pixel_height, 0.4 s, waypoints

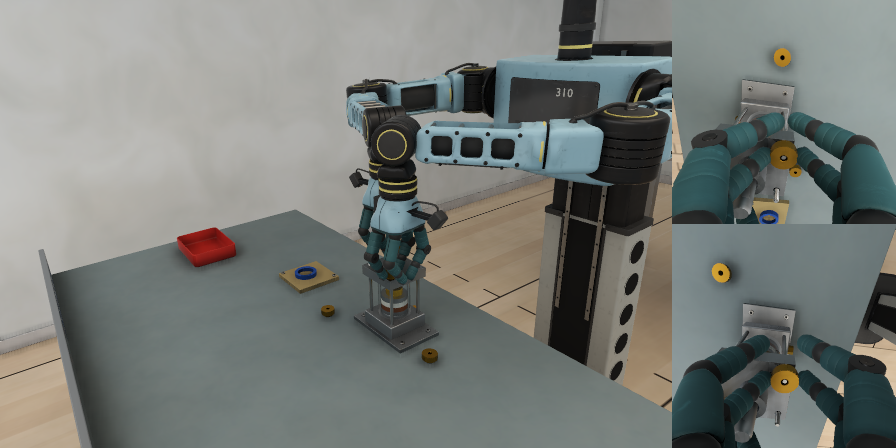R 74 387 853, 1 100 0, 76 0 65, 22, tips 19 -19 131, 19 19 131, -19 20 132, -19 -19 131. L 80 387 743, -1 100 -1, -76 -1 -65, 2, tips 19 11 128, 19 -7 127, -19 -18 131, -19 18 131. Base. Camera 530, -2 37 93, 100 6 0

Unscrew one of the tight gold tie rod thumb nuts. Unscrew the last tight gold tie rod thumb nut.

R395242143500596500504t500498500i500502500m500499499r500499499 L388272143500603499523t500510503i500487504m500497500r500504500 B500500500
